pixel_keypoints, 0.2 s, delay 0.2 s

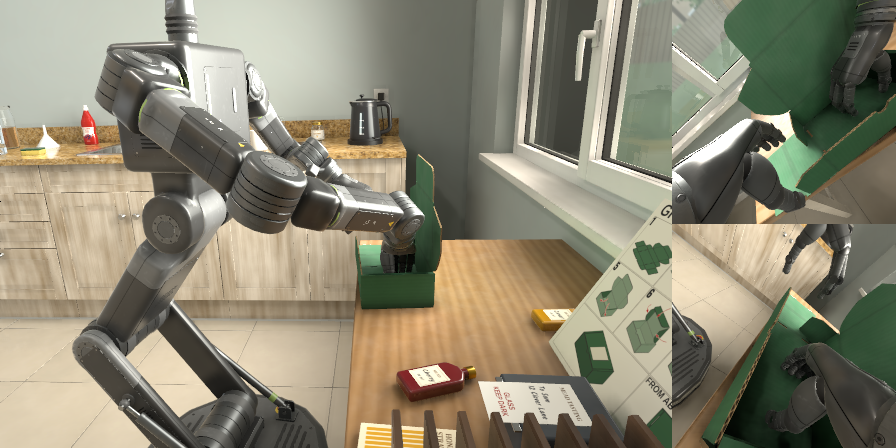R 122 138 1039, 3 95 30, 9 -30 95, 63, tips 15 7 124, 21 85 125, 4 85 125, -12 86 122, -27 91 109. L 68 0 1208, 17 95 26, -98 12 18, 80, tips 15 0 124, 21 -94 125, 4 -94 126, -13 -94 122, -28 -95 107. Base. Camera 1216, -3 -96 -29

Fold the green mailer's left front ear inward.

R552520502552609497552585504t501501501i499503500m500502501r500500500l500498500 L519432498505503499546495498t500500500i500500500m500500500r500500500 B500500500
